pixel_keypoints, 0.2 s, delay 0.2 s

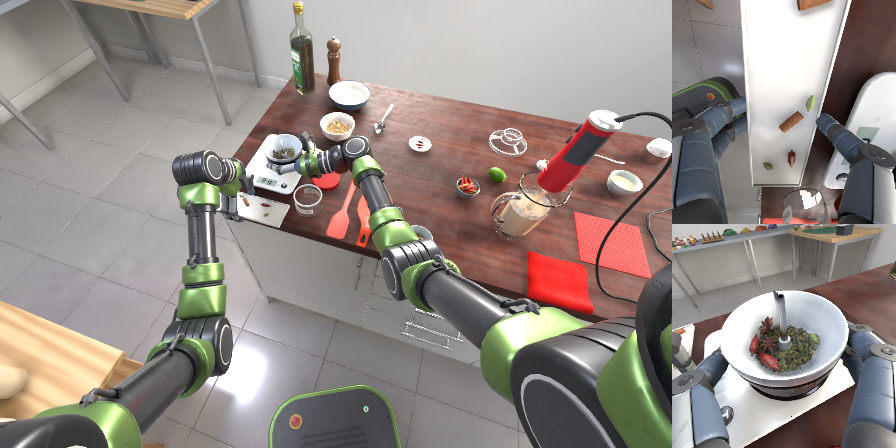R -147 -202 900, -71 -32 63, 65 -63 42, 99, tips 0 -57 145, 12 59 147, -12 58 146. L -257 -57 860, 2 50 86, 30 -83 48, 71, tips 0 44 145, 12 -44 146, -12 -44 147. Base. Head -9 56. Camera 696, 0 -56 -83

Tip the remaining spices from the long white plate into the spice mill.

R476408499436411503461382496t500528500i500477501m500474501 L394428501414453497401485504t500478496i500517498m500518498 B500500500
